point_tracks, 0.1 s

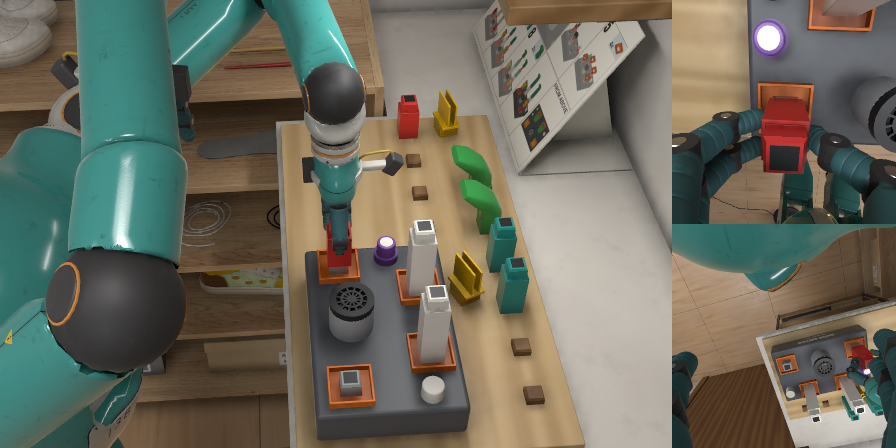R -180 -50 939, 0 71 71, 14 -70 70, 126, tips 0 -75 146, 12 74 147, -12 74 147. L 3 12 1244, 2 69 72, 6 72 -69, 26, tips 0 22 145, 12 -21 146, -12 -21 146. Base. Camera 1030, 0 -71 -71
0: (138.2, 75.9, 0.854)
1: (135.4, 224.4, 0.888)
2: (175.5, 127.6, 0.990)
3: (0.000, -0.075, 0.146)
4: (0.012, 0.074, 0.147)
5: (-0.012, 0.074, 0.147)
10: (335.3, 165.5, 1.158)
11: (338.5, 244.6, 1.228)
12: (336.3, 219.5, 1.260)
13: (0.000, 0.022, 0.145)
14: (0.012, -0.021, 0.146)
15: (-0.012, -0.021, 0.146)
base: (0.000, 0.000, 0.000)

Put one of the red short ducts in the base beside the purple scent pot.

0: (138.4, 76.1, 0.854)
1: (135.5, 224.6, 0.888)
2: (175.6, 127.7, 0.990)
10: (335.3, 170.0, 1.163)
11: (338.2, 244.5, 1.239)
12: (336.7, 227.4, 1.261)
13: (0.000, 0.002, 0.136)
14: (0.012, -0.005, 0.140)
15: (-0.012, -0.004, 0.141)
